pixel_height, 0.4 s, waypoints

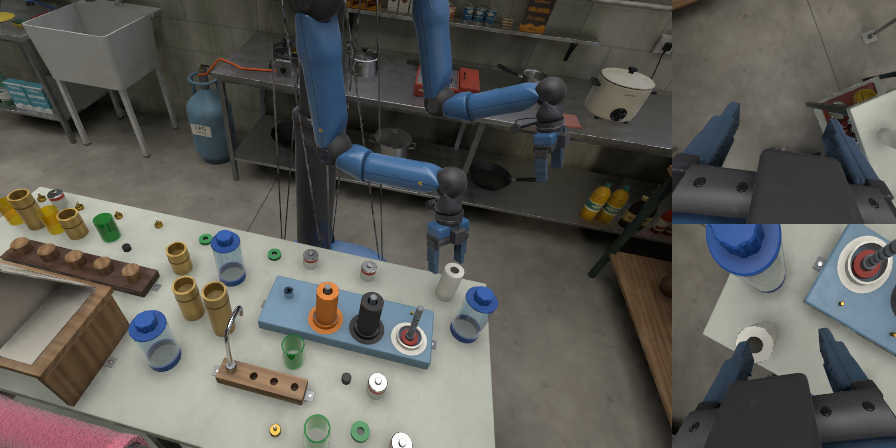R 332 758 635, 14 94 -30, -90 -1 -44, 74. L 650 632 885, 29 91 -30, -71 0 -70, 94. Base. Camera 925, 4 70 71, 100 -6 0

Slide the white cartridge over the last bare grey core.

R458264144500490499500 L548170294 B500500500
